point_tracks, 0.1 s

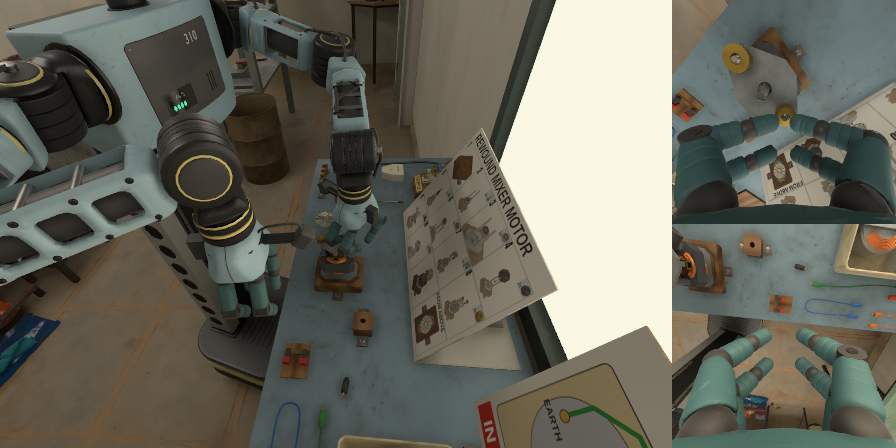R -107 100 436, 8 71 70, 2 70 -72, 24, tips 19 -20 131, 19 20 131, -19 21 131, -19 -20 131. L 43 42 644, 7 71 70, 70 -54 47, 8, tips 19 12 108, 19 -12 108, -19 -14 109, -19 14 109. Base. Camera 619, -7 -71 -70
0: (232.5, 235.4, 0.352)
1: (261.1, 280.9, 0.452)
2: (256.3, 308.2, 0.420)
3: (0.019, -0.020, 0.131)
4: (0.019, 0.020, 0.131)
5: (-0.019, 0.021, 0.131)
6: (-0.019, -0.020, 0.131)
10: (354.0, 199.2, 0.560)
11: (360.2, 239.5, 0.651)
12: (351.2, 247.3, 0.638)
13: (0.019, 0.012, 0.108)
14: (0.019, -0.012, 0.108)
15: (-0.019, -0.014, 0.109)
16: (-0.019, 0.014, 0.109)
base: (0.000, 0.000, 0.000)

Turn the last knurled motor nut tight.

0: (233.0, 235.2, 0.352)
1: (261.4, 280.9, 0.452)
2: (256.6, 308.1, 0.420)
3: (0.019, -0.020, 0.130)
6: (-0.019, -0.021, 0.131)
10: (357.6, 194.9, 0.567)
11: (359.2, 233.6, 0.663)
12: (358.3, 244.8, 0.641)
13: (0.019, 0.014, 0.109)
14: (0.019, -0.014, 0.108)
